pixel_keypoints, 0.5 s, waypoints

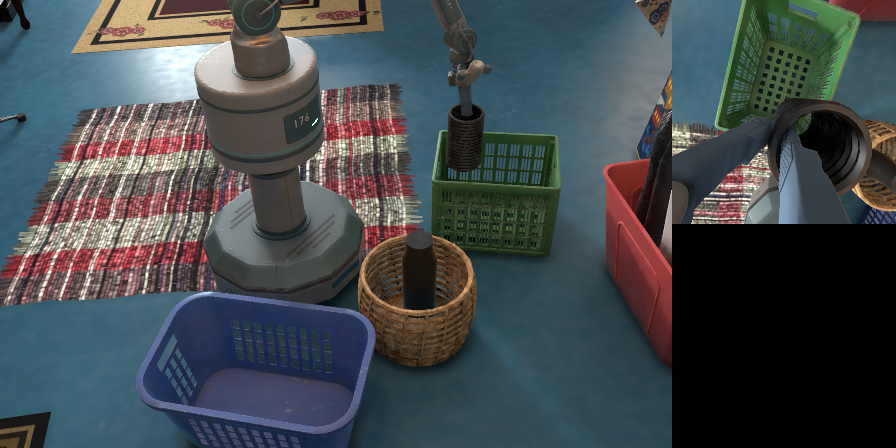R 410 -353 2191, 20 76 63, -19 65 -73, 16. Camera 1694, -8 -75 -66

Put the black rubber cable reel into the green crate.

R622361559626404553626409559
